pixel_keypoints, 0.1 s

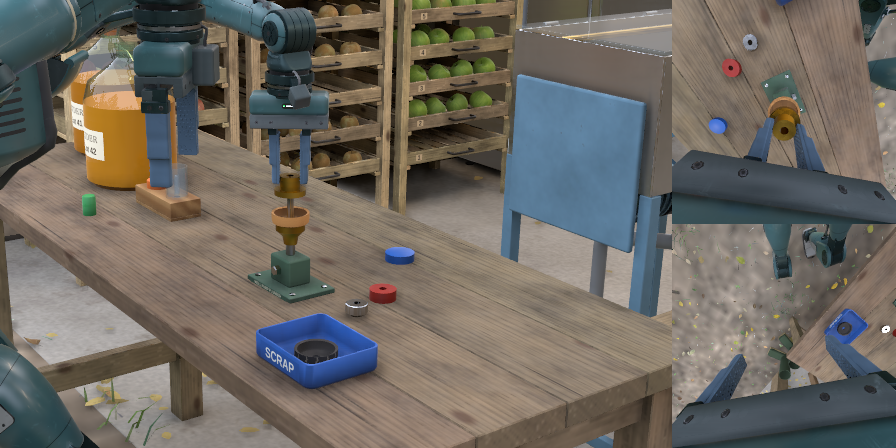R -161 -66 1125, -1 95 32, 9 -32 94, 110. L -67 -72 1632, -1 95 31, -100 -1 2, 29. Base. Camera 622, 1 -95 -32

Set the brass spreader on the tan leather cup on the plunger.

R335222500 L450311502444432502457431503 B500500500
